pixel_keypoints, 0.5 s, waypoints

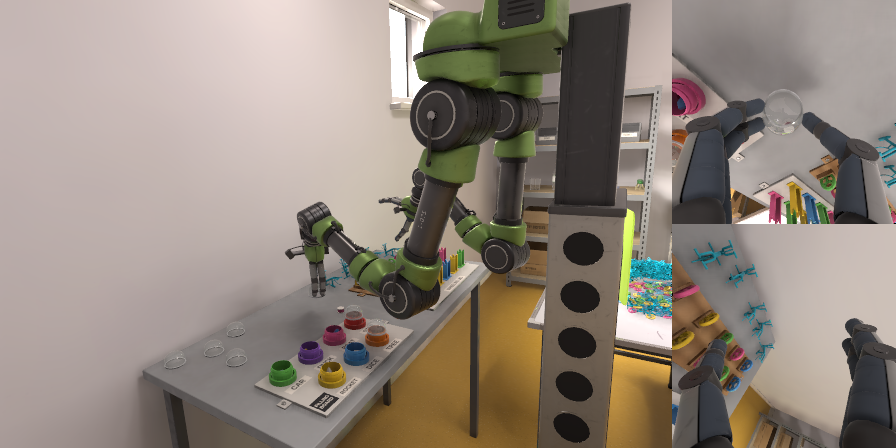R 202 -18 1493, -53 31 79, -33 -93 15, 126, tips 0 -75 146, 12 74 147, -12 74 147. L -57 189 1215, 6 97 22, -18 -21 96, 39, tips 0 28 145, 12 -29 146, -12 -28 146. Base. Camera 532, -6 -98 -21

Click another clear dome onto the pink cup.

Ri500500500m500500500 L489556390491615388493625395t500492498i500508498m500508498 B500500500
